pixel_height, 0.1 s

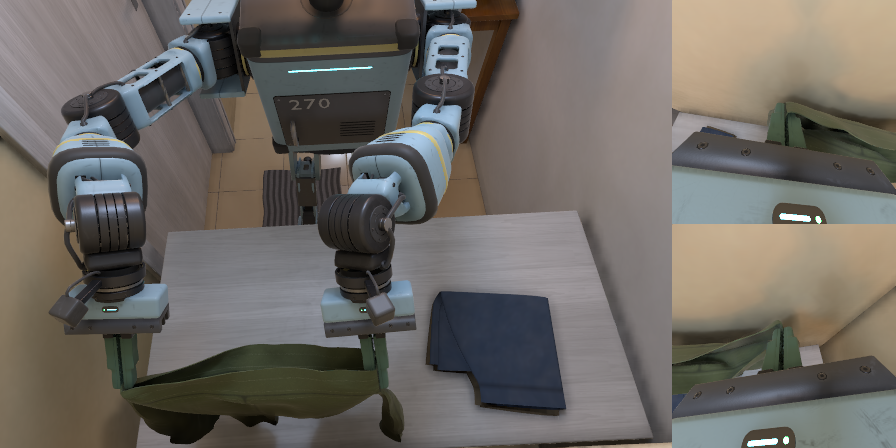R -296 598 92, -6 67 -74, -99 -14 -5, 3. L 35 607 92, 13 66 -74, -99 14 -5, 2. Base. Camera 1153, -3 89 46, 100 3 0

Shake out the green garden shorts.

R123375556500500500501 L377375547500500500498 B500500500
